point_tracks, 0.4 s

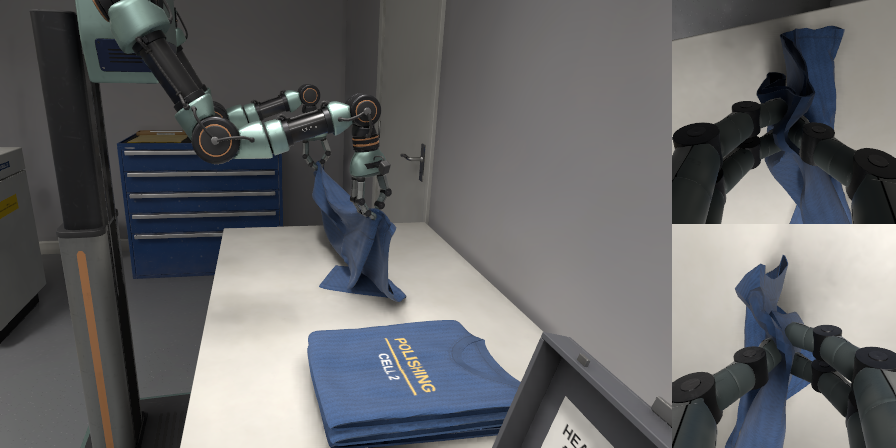R 87 -29 1128, 13 94 33, -86 27 -43, 0, tips 0 -8 145, 12 8 146, -12 8 146. L -62 -202 1658, 12 94 33, 99 -8 -12, 0, tips 0 8 145, 12 -5 146, -12 -5 146. Base. Camera 559, 2 -95 -31
0: (366.9, 160.3, 1.089)
1: (375.9, 209.5, 1.132)
2: (368.8, 211.7, 1.124)
3: (0.000, -0.008, 0.145)
4: (0.012, 0.008, 0.146)
5: (-0.012, 0.008, 0.146)
10: (312.2, 129.0, 1.619)
11: (319.8, 163.7, 1.657)
12: (314.0, 164.3, 1.659)
13: (0.000, 0.008, 0.145)
14: (0.012, -0.005, 0.146)
15: (-0.012, -0.005, 0.146)
base: (0.000, 0.000, 0.000)

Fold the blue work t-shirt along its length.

0: (365.5, 138.3, 1.073)
1: (379.8, 187.5, 1.118)
2: (372.8, 190.4, 1.110)
3: (0.000, 0.020, 0.128)
4: (0.012, -0.012, 0.135)
5: (-0.012, -0.014, 0.135)
10: (313.2, 114.0, 1.604)
11: (324.6, 148.2, 1.644)
12: (319.0, 149.4, 1.647)
13: (0.000, -0.020, 0.128)
14: (0.012, 0.016, 0.135)
15: (-0.012, 0.016, 0.135)
